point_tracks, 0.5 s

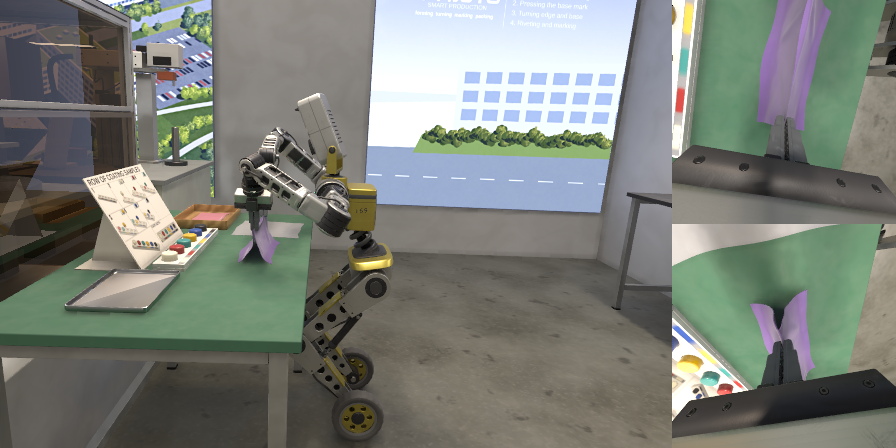R -259 -39 1685, -4 100 -8, 100 5 1, 2. L -257 8 1484, -5 87 50, 100 5 2, 2. Base. Camera 460, 5 -97 -22
0: (264.7, 179.1, 1.694)
1: (259.7, 212.1, 1.685)
2: (265.9, 212.4, 1.686)
10: (252.4, 191.2, 1.424)
11: (257.3, 225.6, 1.484)
12: (250.3, 225.2, 1.484)
base: (0.000, 0.000, 0.000)

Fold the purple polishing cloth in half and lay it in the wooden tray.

0: (263.1, 165.2, 1.757)
1: (257.4, 196.8, 1.748)
2: (263.7, 197.2, 1.748)
10: (251.8, 174.3, 1.487)
11: (255.5, 207.9, 1.547)
12: (248.3, 207.4, 1.547)
